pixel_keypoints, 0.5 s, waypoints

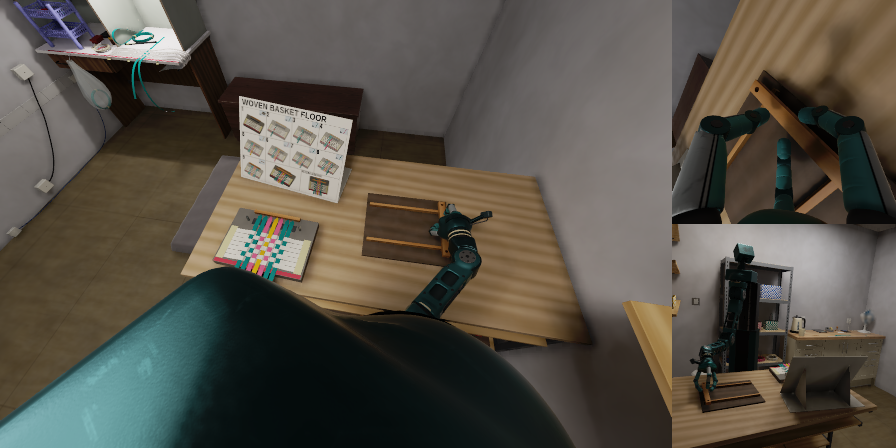R 374 -6 838, 19 -17 97, -2 98 17, 41, tips 0 -28 153, 25 14 153, -25 14 152. Base. Head 44 58. Camera 766, 0 -53 -85

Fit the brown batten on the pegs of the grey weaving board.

R616510518607484514605514516t500500500i500499500m500500500 B500500500
